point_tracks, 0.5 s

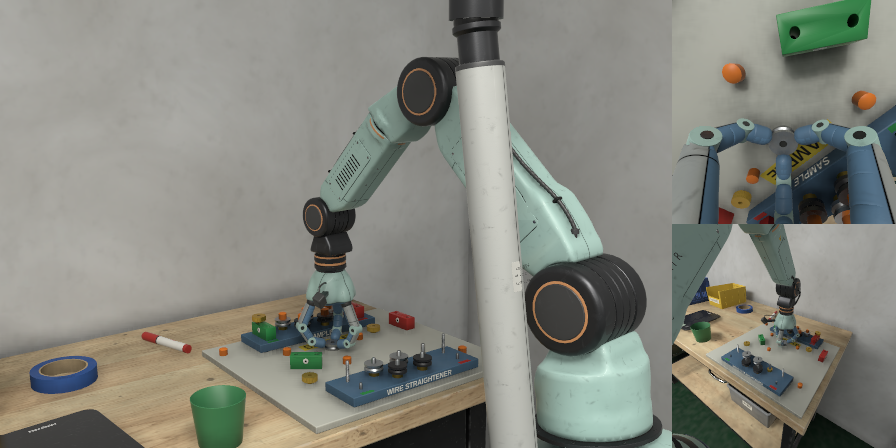R -7 230 1399, 2 98 19, -74 -11 67, 28, tips 0 -23 133, 18 11 133, -19 11 133. Base. Camera 509, -2 -98 -19
0: (329.8, 283.0, 1.377)
1: (340.7, 346.8, 1.383)
2: (322.2, 341.3, 1.415)
3: (0.000, -0.023, 0.133)
4: (0.018, 0.011, 0.133)
5: (-0.019, 0.011, 0.133)
base: (0.000, 0.000, 0.000)

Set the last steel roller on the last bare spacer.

0: (329.8, 283.3, 1.377)
1: (337.4, 346.0, 1.389)
2: (325.5, 342.5, 1.409)
3: (0.000, -0.013, 0.127)
4: (0.006, 0.003, 0.124)
5: (-0.006, 0.003, 0.124)
